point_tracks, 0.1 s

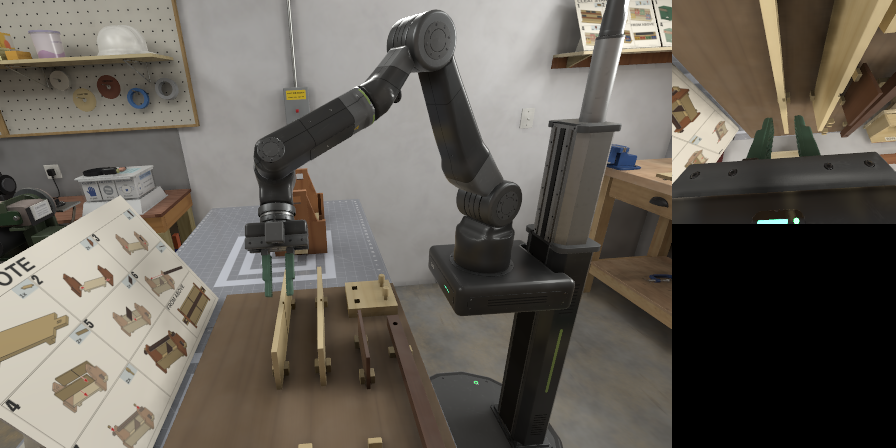R -101 116 612, 7 96 -27, 100 -7 3, 26. Base. Camera 453, -5 -92 -38
0: (276.3, 223.6, 0.644)
1: (265.3, 289.6, 0.612)
2: (291.2, 287.7, 0.613)
base: (0.000, 0.000, 0.000)

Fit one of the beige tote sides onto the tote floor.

0: (276.7, 227.4, 0.645)
1: (265.6, 293.6, 0.612)
2: (291.5, 291.7, 0.613)
